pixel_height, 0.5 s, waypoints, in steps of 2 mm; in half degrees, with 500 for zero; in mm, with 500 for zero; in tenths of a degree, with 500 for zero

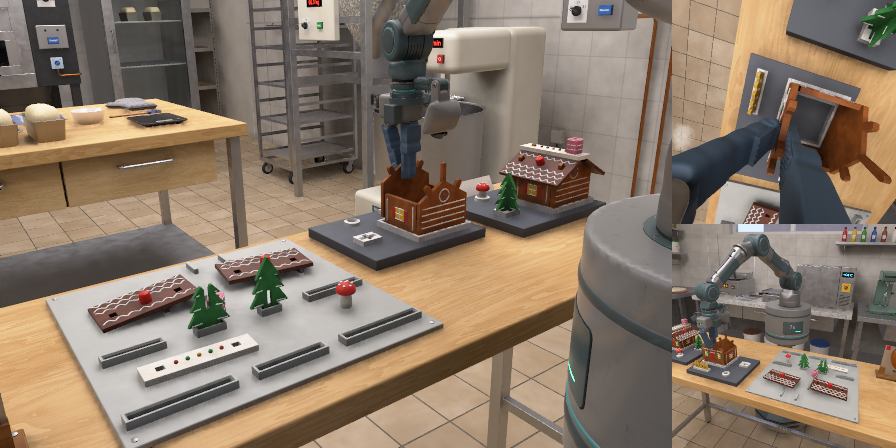R 131 293 1159, 1 100 0, 57 -1 -82, 7. Base. Camera 1236, -1 33 95, 100 3 0

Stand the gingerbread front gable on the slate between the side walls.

R407176467501500500498 B500500500
